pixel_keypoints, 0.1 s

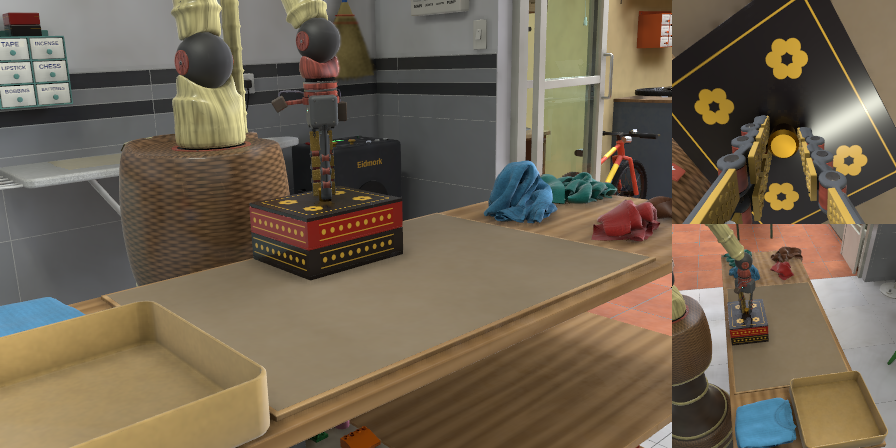R -22 -72 1331, 4 97 25, 14 24 -96, 25. Base. Camera 398, -4 -97 -24

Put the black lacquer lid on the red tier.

R485353500487440504490449496
